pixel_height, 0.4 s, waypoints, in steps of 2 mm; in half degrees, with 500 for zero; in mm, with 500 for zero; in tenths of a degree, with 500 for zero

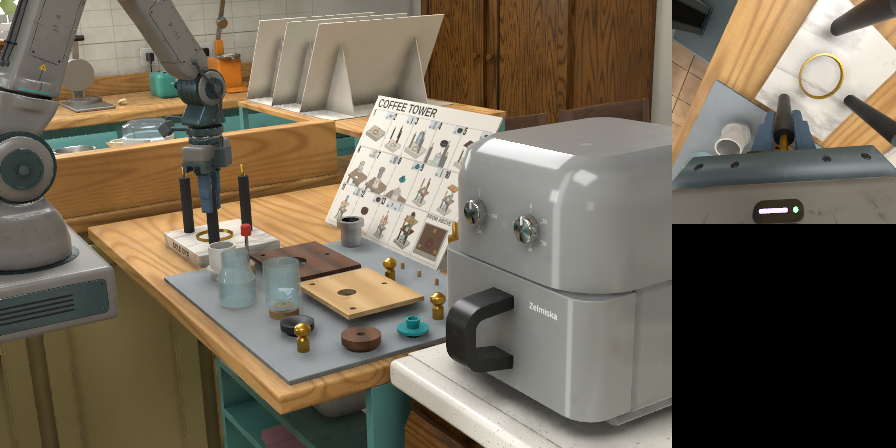R -259 417 1644, -1 100 0, 33 0 94, 21. Base. Camera 1422, -1 27 96, 100 5 0

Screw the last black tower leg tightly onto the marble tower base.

R210204502499606499492 B500500500
